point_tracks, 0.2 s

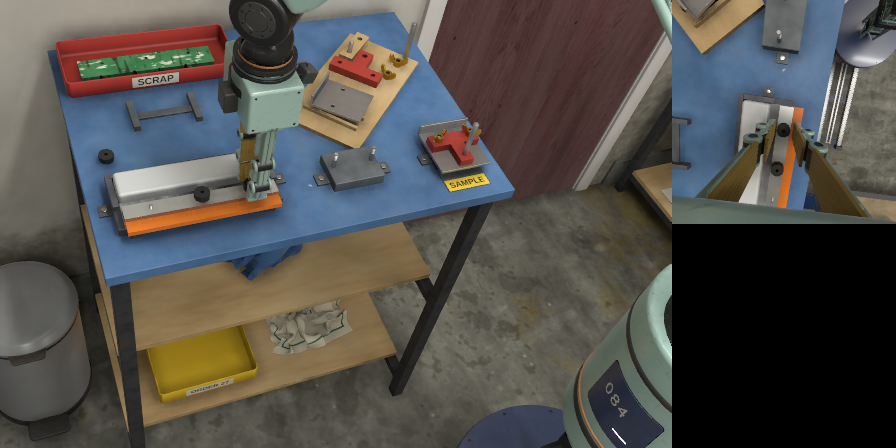R -136 -75 1240, -15 62 77, 37 75 -54, 34. Camera 1869, 15 -63 -76
0: (257.1, 124.4, 1.148)
1: (246.6, 165.7, 1.254)
2: (256.9, 189.6, 1.225)

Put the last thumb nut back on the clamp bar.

0: (257.0, 124.4, 1.148)
1: (246.6, 165.6, 1.254)
2: (256.8, 189.6, 1.225)
